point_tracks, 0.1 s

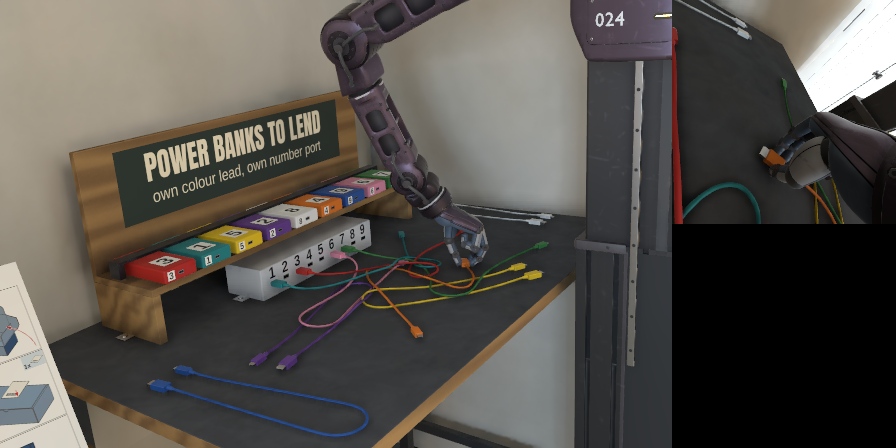R 241 66 1349, 8 96 28, 100 -9 2, 11, tips 12 28 104, 19 51 106, 5 51 105, -9 36 48, -18 35 43. Base. Camera 1322, -9 -95 -29
0: (461.8, 196.2, 1.315)
1: (455.9, 259.1, 1.349)
2: (472.1, 257.5, 1.350)
3: (0.012, 0.028, 0.104)
4: (0.019, 0.051, 0.106)
5: (0.005, 0.051, 0.105)
6: (-0.009, 0.036, 0.048)
7: (-0.018, 0.035, 0.043)
base: (0.000, 0.000, 0.000)

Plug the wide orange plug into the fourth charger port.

0: (461.9, 196.6, 1.315)
1: (458.8, 259.2, 1.349)
2: (469.4, 258.2, 1.350)
3: (0.016, 0.050, 0.095)
4: (0.018, 0.038, 0.101)
5: (0.004, 0.042, 0.101)
6: (-0.009, 0.036, 0.047)
